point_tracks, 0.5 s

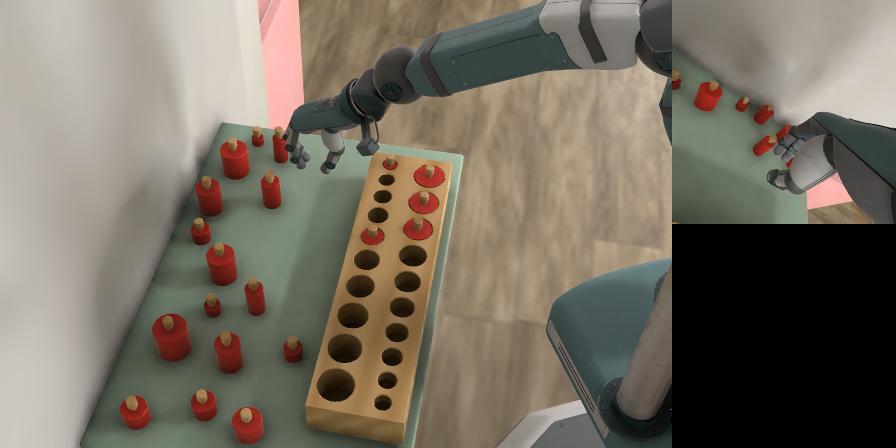R -33 -94 1356, -5 63 77, -91 -35 22, 21, tips 15 29 124, 24 65 125, 6 65 125. Base. Camera 1062, -2 -66 -75
0: (315.9, 102.8, 1.263)
1: (325.7, 165.5, 1.352)
2: (301.1, 156.6, 1.361)
3: (0.015, 0.029, 0.124)
4: (0.024, 0.065, 0.125)
5: (0.006, 0.065, 0.125)
base: (0.000, 0.000, 0.000)

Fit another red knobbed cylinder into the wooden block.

0: (269.3, 102.8, 1.286)
1: (281.2, 164.8, 1.374)
2: (257.1, 156.1, 1.383)
4: (0.024, 0.064, 0.125)
